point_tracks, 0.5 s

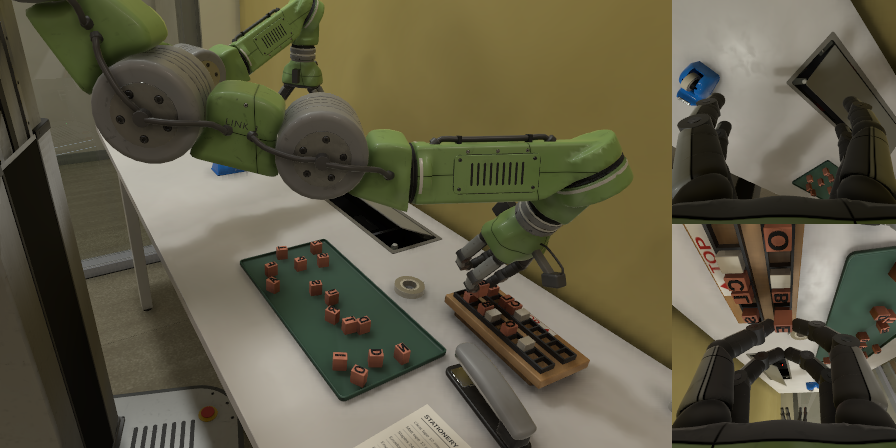R 223 78 736, -26 57 78, -89 16 -42, 16, tips 18 -16 146, 18 16 146, -18 7 143, -18 -7 143. L -87 -255 1170, -6 88 48, 95 20 -24, 126, tips 18 74 147, 18 -74 147, -18 -74 147, -18 74 147. Base. Camera 504, 6 -88 -48
0: (520.3, 230.4, 0.643)
1: (485.3, 270.3, 0.744)
2: (467.9, 274.9, 0.729)
3: (0.018, -0.016, 0.146)
4: (0.018, 0.016, 0.146)
5: (-0.018, 0.007, 0.143)
6: (-0.018, -0.007, 0.143)
10: (301.5, 71.6, 1.113)
11: (328.0, 125.3, 1.152)
12: (273.5, 116.9, 1.188)
13: (0.018, 0.074, 0.147)
14: (0.018, -0.074, 0.147)
15: (-0.018, -0.074, 0.147)
16: (-0.018, 0.074, 0.147)
base: (0.000, 0.000, 0.000)

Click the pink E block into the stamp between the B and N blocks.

0: (519.7, 234.1, 0.646)
1: (481.5, 274.5, 0.744)
2: (471.8, 277.2, 0.736)
3: (0.018, -0.002, 0.140)
4: (0.018, -0.003, 0.138)
5: (-0.018, -0.004, 0.138)
6: (-0.018, 0.004, 0.138)
10: (301.6, 71.6, 1.113)
11: (328.0, 125.3, 1.152)
12: (273.6, 116.9, 1.188)
